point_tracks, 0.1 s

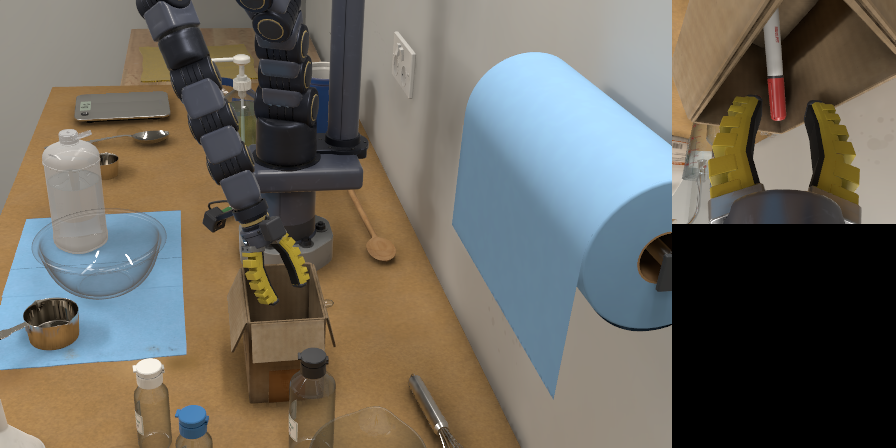R -71 79 1113, 36 90 25, 73 -44 52, 34. Camera 748, 3 -88 -48
0: (246.1, 200.7, 1.083)
1: (265.3, 292.8, 1.099)
2: (296.8, 273.3, 1.127)

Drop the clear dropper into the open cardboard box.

0: (246.2, 200.4, 1.083)
1: (265.9, 292.2, 1.099)
2: (296.3, 273.4, 1.126)
